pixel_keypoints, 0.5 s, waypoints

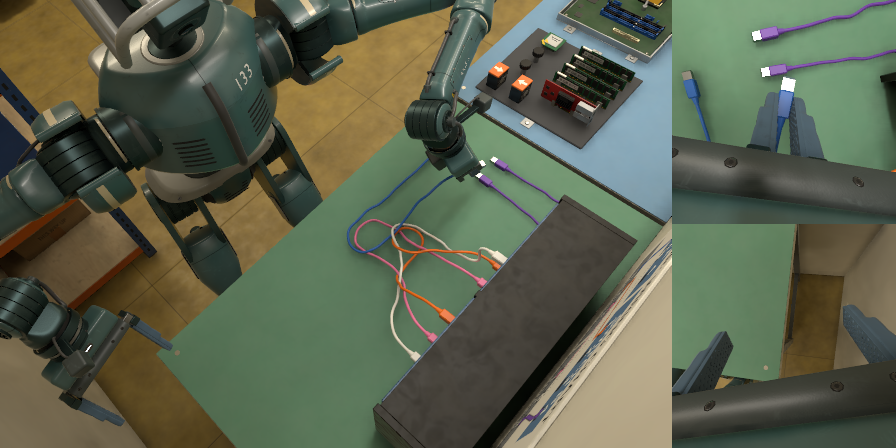R -290 230 791, 54 60 59, -45 80 -40, 110. L 255 -110 1017, 52 26 81, 34 81 -48, 13. Base. Camera 1807, -9 -48 -87

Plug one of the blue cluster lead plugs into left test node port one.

R237673501 L611391487637455474638442468 B500500500
